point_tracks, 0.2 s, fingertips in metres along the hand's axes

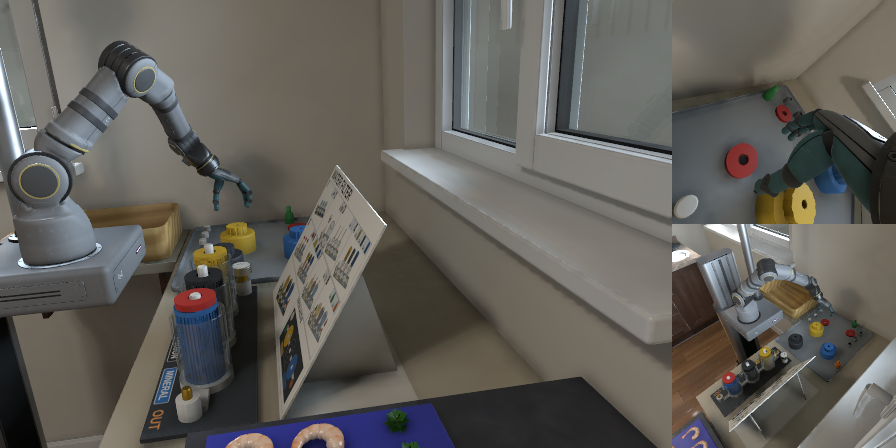R -289 -53 1391, 4 96 29, 92 -15 37, 70, tips 13 -2 104, 18 81 105, 3 80 105. Base. Camera 449, -5 -95 -29
0: (226.1, 160.9, 1.356)
1: (214.4, 206.2, 1.375)
2: (246.8, 201.6, 1.408)
3 thumb: (0.013, -0.002, 0.104)
4 index: (0.018, 0.081, 0.105)
5 middle: (0.003, 0.080, 0.105)
base: (0.000, 0.000, 0.000)

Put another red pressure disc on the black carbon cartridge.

0: (228.3, 175.1, 1.381)
1: (217.1, 219.4, 1.400)
2: (248.7, 214.4, 1.433)
4 index: (0.018, 0.082, 0.105)
5 middle: (0.003, 0.081, 0.105)
